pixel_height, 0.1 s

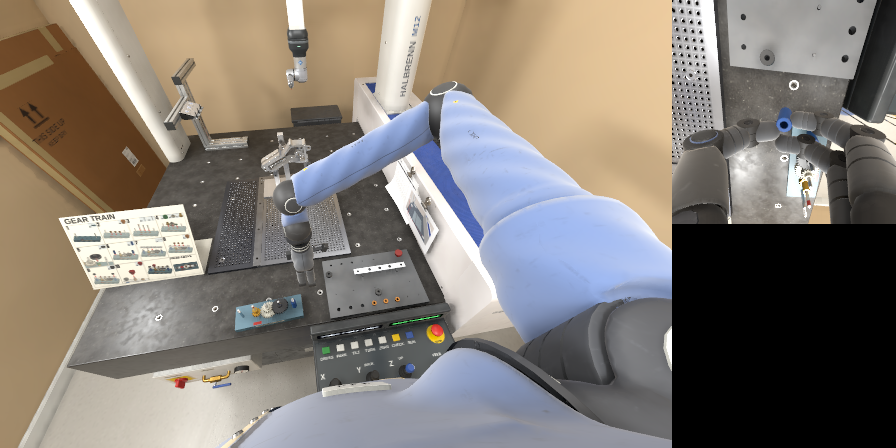R -108 762 423, 0 100 0, 21 0 -98, 1, tips 0 -16 159, 15 16 161, -15 0 156. Base. Camera 874, 0 75 66, 100 0 0

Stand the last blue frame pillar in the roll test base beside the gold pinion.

R291279117500500500499t500508495i500490496m500500500 B500500500
